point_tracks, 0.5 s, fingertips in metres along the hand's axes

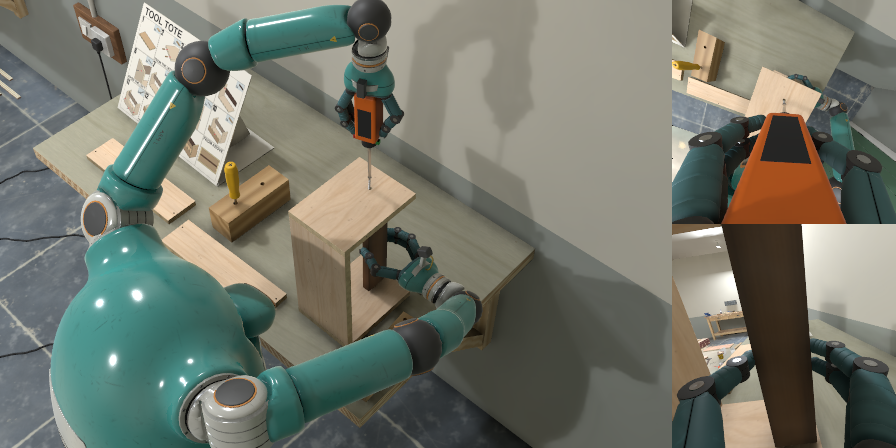R 90 43 1884, -71 -54 46, 70 -49 51, 53, tips 0 -37 146, 12 33 146, -12 34 146. L 61 -177 1624, 3 66 75, 92 28 -28, 35, tips 0 26 145, 12 -26 146, -12 -26 146. Base. Camera 1605, -3 -65 -76
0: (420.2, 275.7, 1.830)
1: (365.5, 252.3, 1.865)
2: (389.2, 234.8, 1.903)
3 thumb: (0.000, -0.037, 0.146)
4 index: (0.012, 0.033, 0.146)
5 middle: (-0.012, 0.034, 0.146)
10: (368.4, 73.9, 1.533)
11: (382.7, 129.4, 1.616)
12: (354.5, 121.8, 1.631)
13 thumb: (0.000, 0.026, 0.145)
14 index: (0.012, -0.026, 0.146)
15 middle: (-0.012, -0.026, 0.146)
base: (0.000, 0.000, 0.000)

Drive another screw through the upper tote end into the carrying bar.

0: (420.2, 275.6, 1.829)
1: (367.9, 250.3, 1.869)
2: (386.8, 236.3, 1.899)
3 thumb: (0.000, 0.002, 0.133)
4 index: (0.012, 0.001, 0.134)
5 middle: (-0.012, 0.003, 0.136)
10: (368.5, 75.4, 1.537)
11: (378.7, 129.8, 1.621)
12: (358.1, 124.2, 1.632)
13 thumb: (0.000, -0.011, 0.127)
14 index: (0.012, 0.003, 0.136)
15 middle: (-0.012, 0.005, 0.133)
